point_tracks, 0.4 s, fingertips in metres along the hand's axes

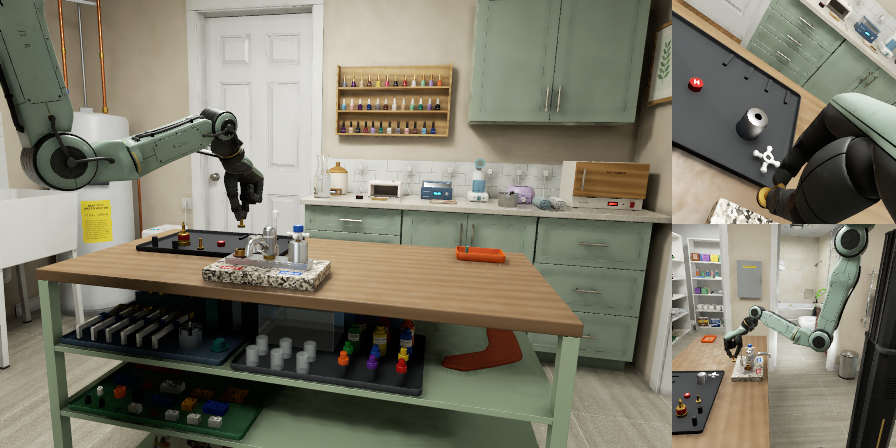R -255 -28 1170, -2 98 18, 35 -16 92, 0, tips 19 46 148, 22 69 150, 9 54 76, -13 51 68. Base. Camera 1143, 2 -99 -17
0: (239.7, 167.9, 1.148)
1: (238.4, 213.1, 1.161)
2: (242.5, 212.1, 1.179)
3 thumb: (0.019, 0.046, 0.148)
4 index: (0.022, 0.069, 0.150)
5 middle: (0.009, 0.054, 0.076)
6 ring: (-0.013, 0.051, 0.068)
base: (0.000, 0.000, 0.000)

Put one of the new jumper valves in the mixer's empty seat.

0: (239.2, 177.9, 1.079)
1: (237.7, 225.9, 1.090)
2: (242.0, 224.7, 1.109)
3 thumb: (0.021, 0.054, 0.146)
4 index: (0.023, 0.060, 0.147)
5 middle: (0.008, 0.055, 0.076)
6 ring: (-0.013, 0.050, 0.067)
